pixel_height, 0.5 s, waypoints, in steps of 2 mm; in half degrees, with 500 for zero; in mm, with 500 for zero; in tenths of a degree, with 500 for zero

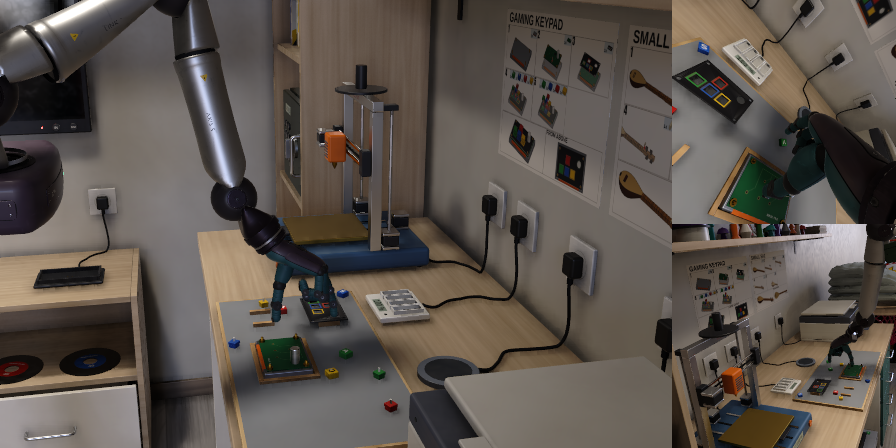R -52 577 1276, 4 99 -17, 98 0 20, 59, tips 15 -4 125, 15 97 126, 6 43 74, -10 41 66, -21 40 59. Base. Camera 1441, 0 31 95, 100 0 0

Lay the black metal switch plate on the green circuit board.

R321284428464498491499t500500500i500500500m500500500r500500500l500500499 B500500500
